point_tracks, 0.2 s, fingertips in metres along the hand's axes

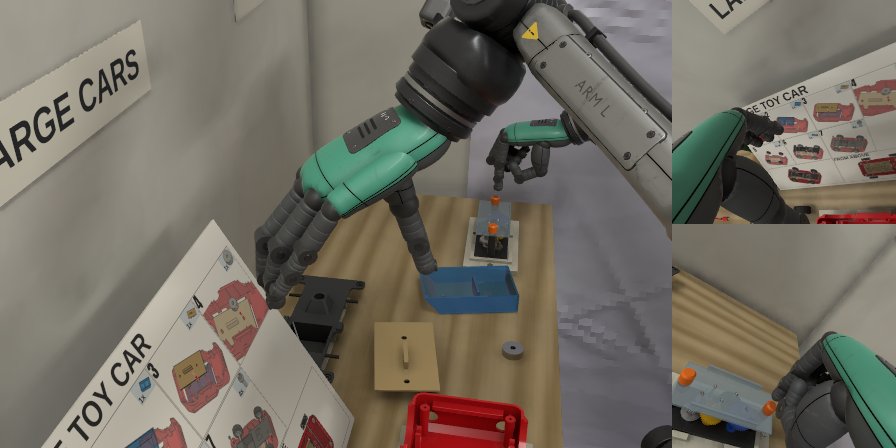R 271 -65 1225, -33 80 50, -88 -45 15, 0, tips 21 44 80, 17 49 125, 6 44 75, -10 40 66, -22 39 59. L 11 34 574, 3 87 49, 99 -10 12, 96, tips 15 12 123, 21 -106 124, 4 -106 125, -13 -107 122, -28 -104 102. Base. Camera 654, -3 -87 -50
0: (534.2, 119.3, 1.164)
1: (506.1, 185.8, 1.223)
2: (494.9, 180.4, 1.226)
3 thumb: (0.021, 0.044, 0.080)
4 index: (0.017, 0.049, 0.125)
5 middle: (0.006, 0.044, 0.075)
6 ring: (-0.010, 0.040, 0.066)
7 little: (-0.022, 0.039, 0.059)
10: (346.9, 120.8, 0.515)
11: (423.6, 259.4, 0.581)
12: (274.5, 275.3, 0.567)
13 thumb: (0.015, 0.012, 0.123)
14 index: (0.021, -0.106, 0.124)
15 middle: (0.004, -0.106, 0.125)
16 ring: (-0.013, -0.107, 0.122)
17 little: (-0.028, -0.104, 0.102)
base: (0.000, 0.000, 0.000)

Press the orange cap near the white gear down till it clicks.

0: (533.9, 122.6, 1.137)
1: (505.7, 191.6, 1.192)
2: (494.1, 186.5, 1.194)
4 index: (0.017, 0.047, 0.124)
5 middle: (0.006, 0.044, 0.074)
6 ring: (-0.010, 0.040, 0.067)
10: (347.4, 121.2, 0.514)
11: (424.1, 259.8, 0.581)
12: (275.0, 275.7, 0.567)
